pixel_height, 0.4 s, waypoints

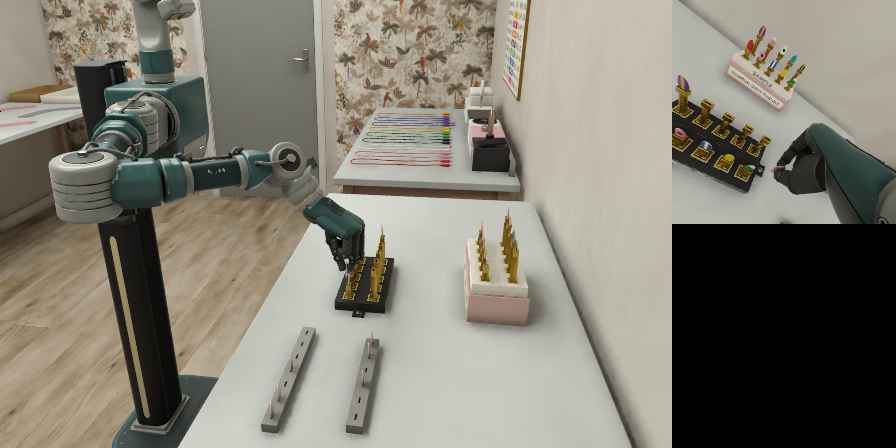R 10 471 929, 4 100 -2, 96 -4 -27, 0, tips 15 40 125, 16 55 126, 7 43 71, -10 41 63, -21 39 57. Base. Camera 579, -1 39 92, 100 2 0

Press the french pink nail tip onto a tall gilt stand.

R371231132500500500500t500502500i501497500m500500500r500500500l499500501 B500500500
